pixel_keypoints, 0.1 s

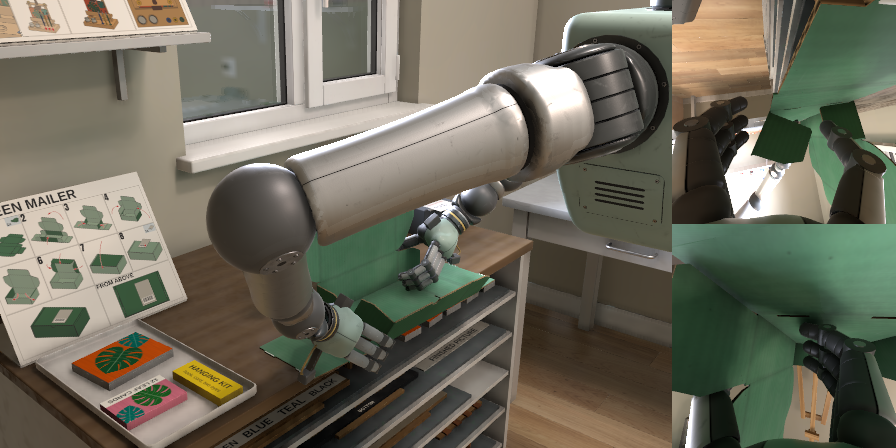R 134 101 1391, -73 67 -13, 53 44 -73, 50, tips 0 -38 145, 23 26 145, 0 30 146, -23 30 147. L 35 196 1140, 38 31 87, -77 -41 49, 84, tips 0 52 145, 23 -49 147, 0 -50 147, -23 -50 147. Base. Camera 1382, -1 -94 -34

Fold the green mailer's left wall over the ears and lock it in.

R603519502554565501572588504t500503500i500502502m500500500r500500500 L523689470512667471558710494t500495500i500507500m500508500r500507500
